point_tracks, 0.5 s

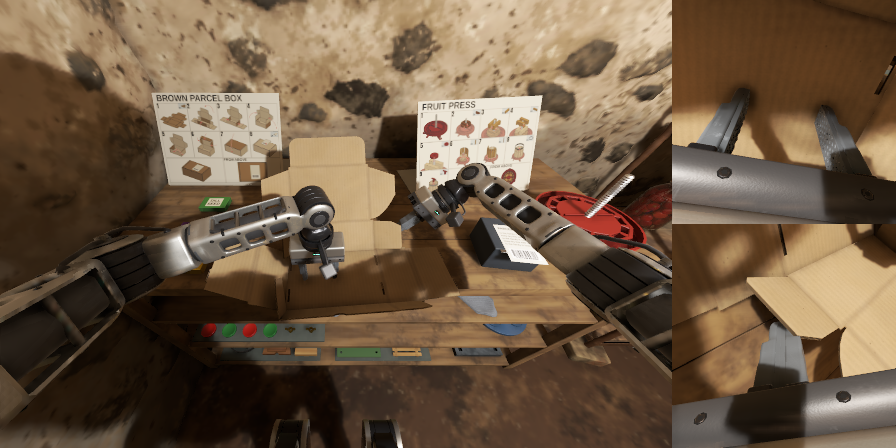R 164 12 601, -71 53 46, -70 -47 -54, 0. L -39 119 541, 0 71 70, -100 5 -5, 60. Base. Head 0 45. Camera 1281, 0 -71 -71
0: (437.5, 201.8, 0.546)
1: (398.2, 229.2, 0.607)
2: (394.1, 225.8, 0.596)
10: (315.8, 239.7, 0.456)
11: (302.2, 273.6, 0.538)
12: (335.3, 271.4, 0.543)
base: (0.000, 0.000, 0.000)
head: (-0.001, 0.786)

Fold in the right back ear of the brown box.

0: (416.4, 208.2, 0.503)
1: (376.4, 237.0, 0.563)
2: (371.6, 233.5, 0.552)
10: (316.1, 242.5, 0.463)
11: (302.5, 275.7, 0.545)
12: (335.3, 273.6, 0.549)
